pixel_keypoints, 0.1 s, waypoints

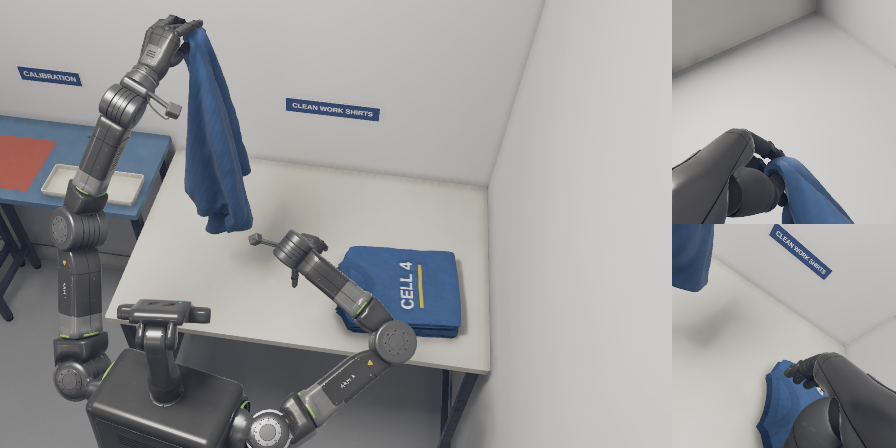R -86 106 1701, -4 65 76, 31 -71 63, 96, tips 15 -12 123, 21 106 124, 4 106 125, -13 107 122, -28 104 102. L -303 -389 1402, 42 -39 82, -20 84 50, 0, tips 21 -65 114, 21 -85 129, 4 -42 122, -12 -69 122, -28 -72 109. Base. Camera 2444, 4 -65 -76

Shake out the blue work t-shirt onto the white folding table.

R466516500 L321240500357233501358219501t498495496i500501500m500504498l500500500
